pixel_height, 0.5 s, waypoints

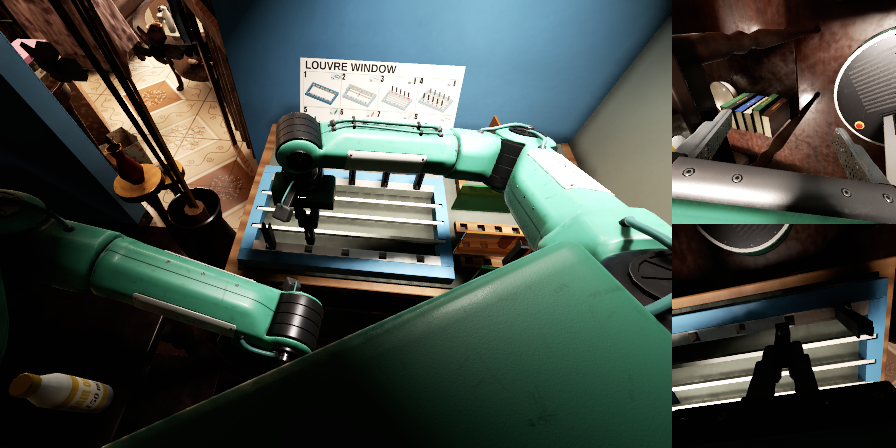R -57 545 378, 0 100 -1, -100 0 10, 17. L -157 622 124, -48 87 -3, 82 44 -36, 110. Base. Head -24 56. Camera 712, 0 83 56, 100 0 0

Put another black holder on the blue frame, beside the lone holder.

R304223154501501500483 L249358090501500500500 B500500500 E500500
